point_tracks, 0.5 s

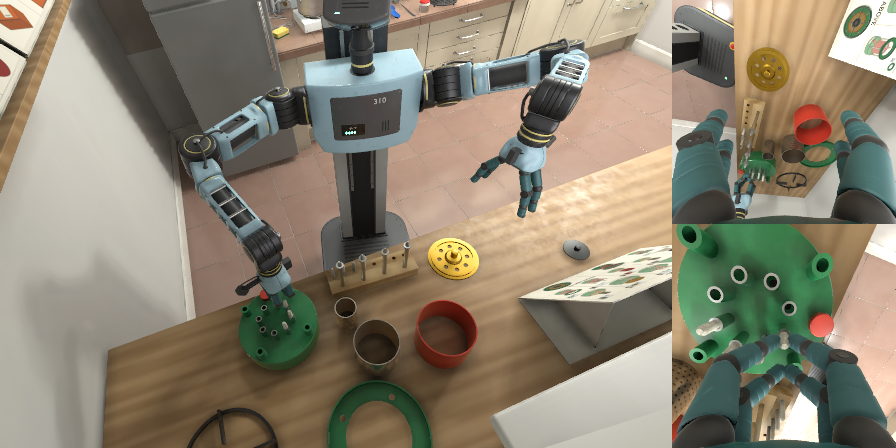R -150 185 912, 3 63 78, -62 -60 51, 5, tips 18 -10 131, 19 11 131, -19 6 130, -19 -5 130. L 378 -74 787, -8 70 71, 53 63 -57, 112, tips 19 66 131, 19 -66 131, -19 -66 131, -19 66 131. Base. Camera 1650, -9 -62 -78
0: (269.8, 269.4, 0.818)
1: (280.5, 296.8, 0.905)
2: (275.4, 290.1, 0.918)
3: (0.018, -0.010, 0.131)
4: (0.019, 0.011, 0.131)
5: (-0.019, 0.006, 0.130)
6: (-0.019, -0.005, 0.130)
10: (527.1, 144.9, 0.702)
11: (526.5, 208.2, 0.749)
12: (479.8, 174.4, 0.824)
13: (0.019, 0.066, 0.131)
14: (0.019, -0.066, 0.131)
15: (-0.019, -0.066, 0.131)
16: (-0.019, 0.066, 0.131)
base: (0.000, 0.000, 0.000)

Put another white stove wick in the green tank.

0: (270.0, 269.9, 0.821)
1: (282.3, 299.3, 0.904)
2: (274.2, 288.7, 0.924)
3: (0.018, -0.017, 0.132)
4: (0.019, 0.018, 0.131)
5: (-0.019, 0.017, 0.131)
6: (-0.019, -0.017, 0.131)
10: (527.1, 144.8, 0.702)
11: (526.5, 208.2, 0.749)
12: (479.8, 174.4, 0.824)
